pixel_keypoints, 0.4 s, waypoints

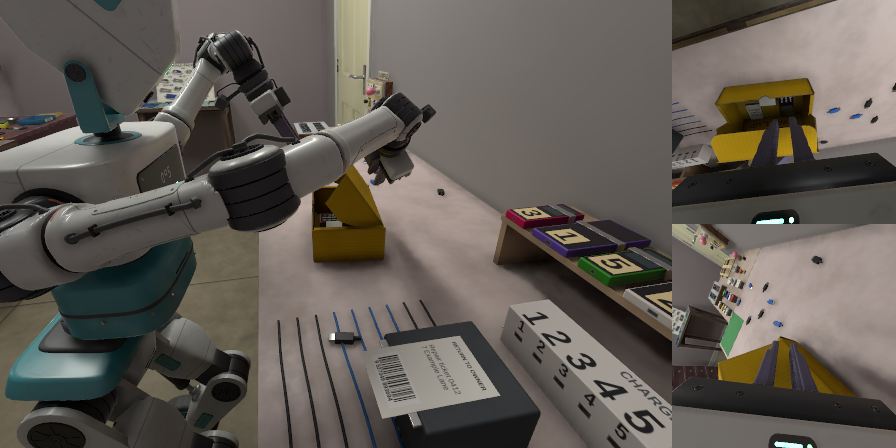R 96 -117 824, -3 23 97, 45 87 -19, 20. L -71 -149 792, 51 74 43, -10 -45 89, 20. Camera 405, -1 -89 -46

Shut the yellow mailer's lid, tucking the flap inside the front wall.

R542401505524404513545462496 L438335500468398504469407496
